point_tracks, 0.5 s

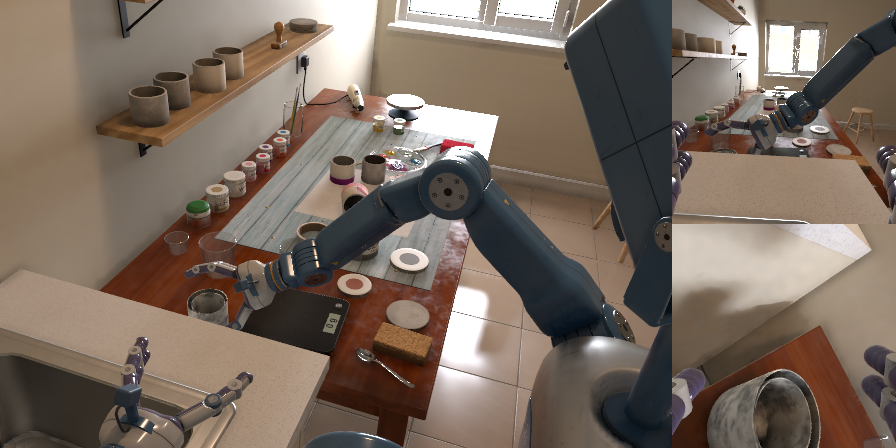R -255 155 1106, -91 35 23, -34 -94 8, 112, tips 0 -65 145, 12 64 147, -12 64 147. L -192 188 742, 29 -50 82, 95 20 -22, 126, tips 0 75 145, 12 -74 147, -12 -74 147. Camera 832, 5 -84 -53
0: (258.2, 282.0, 1.078)
1: (215.7, 334.2, 1.101)
2: (193.7, 270.3, 1.112)
3: (0.000, -0.065, 0.145)
4: (0.012, 0.064, 0.147)
5: (-0.012, 0.064, 0.147)
10: (135.9, 440.2, 0.644)
11: (240.1, 380.7, 0.726)
12: (140.0, 351.9, 0.757)
13: (0.000, 0.075, 0.145)
14: (0.012, -0.074, 0.147)
15: (-0.012, -0.074, 0.147)

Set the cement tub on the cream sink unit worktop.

0: (258.3, 279.7, 1.075)
1: (215.6, 332.2, 1.098)
2: (193.6, 267.9, 1.109)
